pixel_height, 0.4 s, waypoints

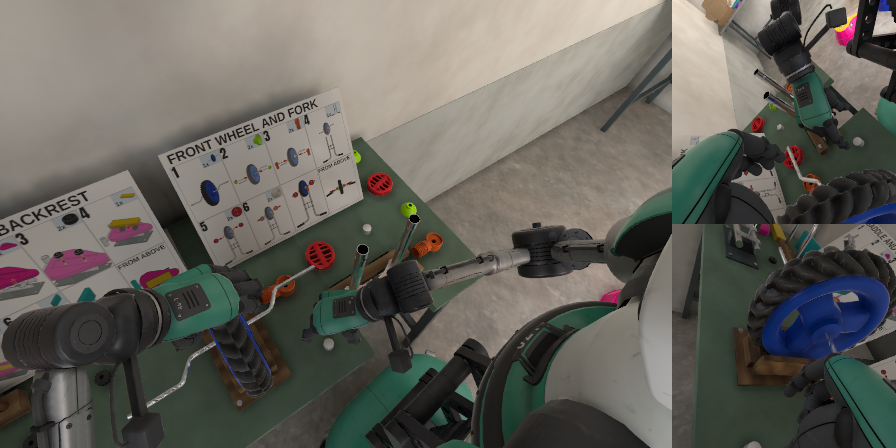R 28 692 187, -2 100 -6, -100 -2 0, 52, tips 15 -1 125, 15 89 125, 6 44 74, -10 40 66, -21 39 60. L -132 506 157, -10 99 14, -83 0 -56, 91, tips 15 5 124, 21 -100 125, 4 -101 125, -12 -102 122, -28 -101 104. Base. Camera 804, 5 84 54, 100 -5 0

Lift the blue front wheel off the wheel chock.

R340308200486520505489t500509500i500492500m500500500r500500500l500500500 L220323290500500500497t500499500i500502500m500503500r500503500l500502501
